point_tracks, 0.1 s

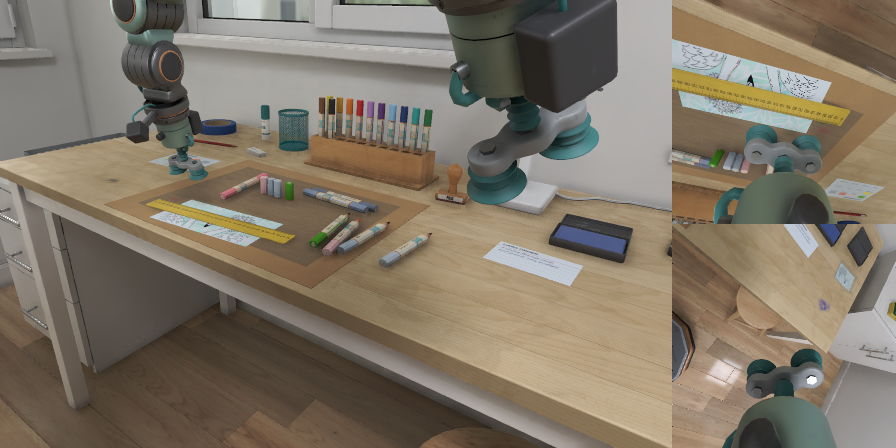R 112 -35 270, 38 68 63, 85 -52 4, 40. L -257 -89 820, 8 79 61, -87 -24 43, 40. Camera 1088, 3 -91 -41
0: (494.0, -58.9, 0.195)
1: (486.2, 188.7, 0.269)
2: (574.0, 134.8, 0.271)
10: (166.6, 107.1, 0.747)
11: (174.8, 168.4, 0.833)
12: (200.2, 175.1, 0.807)

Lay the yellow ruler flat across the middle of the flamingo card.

0: (494.0, -58.1, 0.195)
1: (486.2, 188.9, 0.269)
2: (573.9, 135.1, 0.271)
10: (157.9, 92.2, 0.725)
11: (172.7, 151.6, 0.821)
12: (198.6, 158.3, 0.796)
